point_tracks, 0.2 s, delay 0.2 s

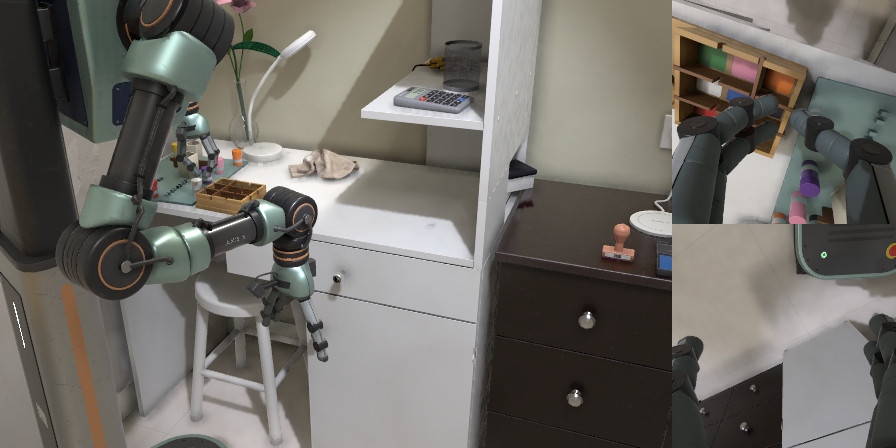R -71 191 1230, 2 90 43, -64 -32 70, 126, tips 0 -75 146, 12 74 147, -12 74 147. L -331 -132 1738, 15 90 40, -97 7 22, 9, tips 0 14 145, 12 -13 147, -12 -12 147. Base. Camera 1462, -2 -90 -43
0: (291.2, 272.7, 1.178)
1: (320.7, 351.4, 1.179)
2: (270.2, 315.7, 1.281)
3: (0.000, -0.075, 0.146)
4: (0.012, 0.074, 0.147)
5: (-0.012, 0.074, 0.147)
10: (189.1, 122.7, 1.690)
11: (195.2, 170.0, 1.741)
12: (206.2, 169.0, 1.735)
13: (0.000, 0.014, 0.145)
14: (0.012, -0.013, 0.147)
15: (-0.012, -0.012, 0.147)
base: (0.000, 0.000, 0.000)

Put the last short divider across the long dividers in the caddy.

0: (291.4, 272.8, 1.178)
1: (320.9, 351.6, 1.179)
2: (270.3, 315.8, 1.281)
10: (186.7, 116.5, 1.723)
11: (192.8, 163.6, 1.771)
12: (204.0, 161.7, 1.770)
13: (0.000, 0.014, 0.146)
